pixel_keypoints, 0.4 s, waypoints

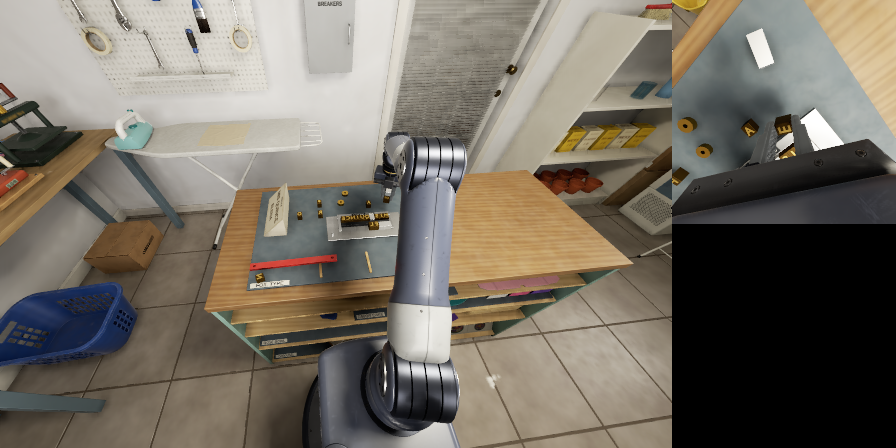R 198 -108 865, 5 62 78, 95 22 -24, 23. Base. Head -6 49. Camera 655, 0 -66 -75

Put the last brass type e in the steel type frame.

R545429461538470449545467471 B500500500
